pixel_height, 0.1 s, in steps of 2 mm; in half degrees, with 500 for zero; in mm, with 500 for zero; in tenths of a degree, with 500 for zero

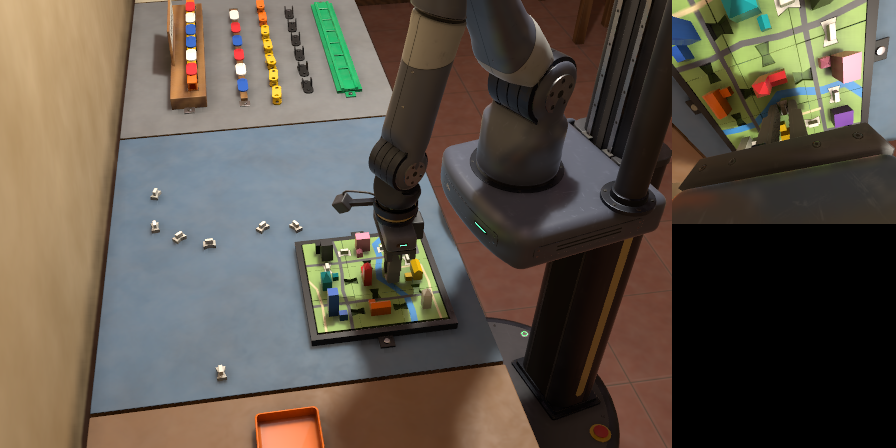R 88 889 932, 0 100 0, -15 0 99, 15. Base. Camera 1768, 0 64 76, 100 1 0

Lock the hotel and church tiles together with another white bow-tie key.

R391269441 B500500500
